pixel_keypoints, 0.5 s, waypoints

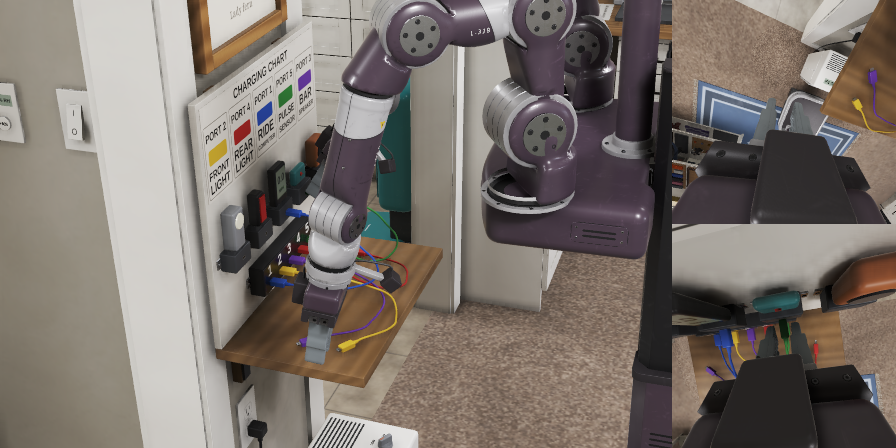R -33 -69 1911, -46 68 57, 36 -44 82, 22. L -26 182 1513, -13 86 49, 20 -46 86, 24. Base. Camera 983, -4 -89 -46

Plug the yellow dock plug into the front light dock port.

R528347491496428492504415492 L494575513485665512481690511 B500500500
